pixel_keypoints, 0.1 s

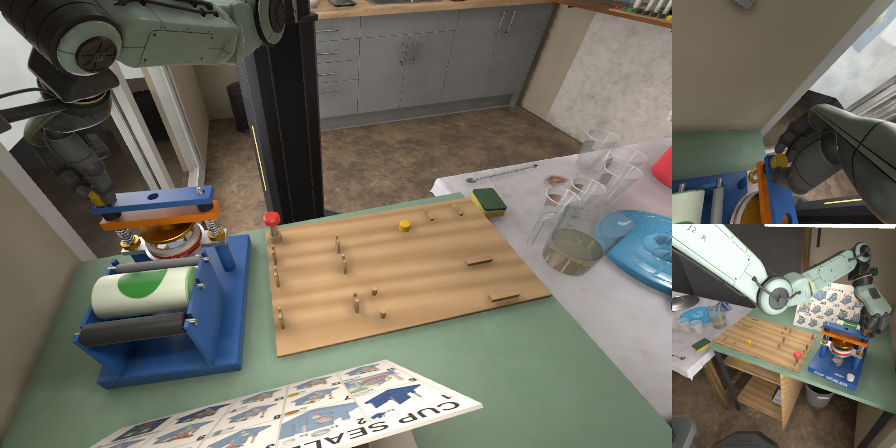R -375 -52 489, 1 72 69, -88 -32 34, 19, tips 19 35 148, 31 76 150, 7 72 149, -13 52 67. Camera 1328, -1 -72 -69

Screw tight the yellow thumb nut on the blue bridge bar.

R210340497271453503249446493t501500500i500501500m500501500r500500500
